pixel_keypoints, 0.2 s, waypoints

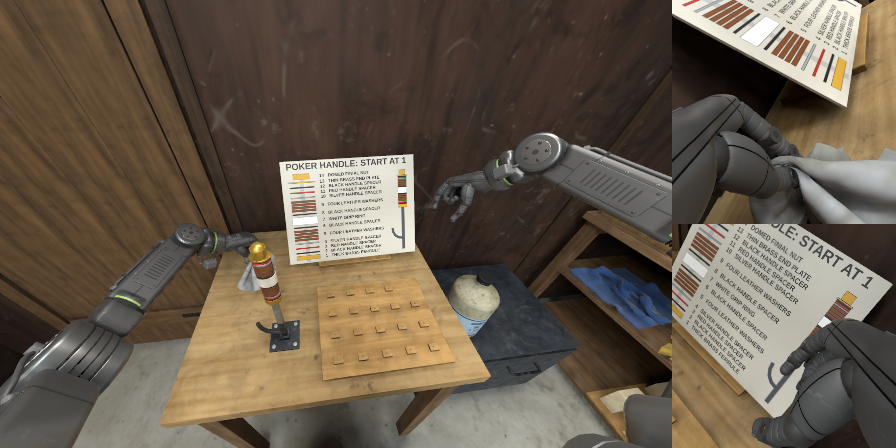R 266 -33 549, -30 83 46, -45 -55 70, 28, tips 13 11 105, 12 68 105, 5 36 62, -8 34 55, -18 33 50. L -246 101 705, 30 66 69, -70 65 -31, 0, tips 11 -33 105, 21 -40 105, 6 -42 106, -9 -36 47, -18 -35 43. Base. Camera 563, 0 -78 -62

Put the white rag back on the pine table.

R635409501616487495598470505i500500500m500500501r500500500l500500500 L400517518420555516425549516t506463478i494516492m497517489r500500500l501501501 B500500500
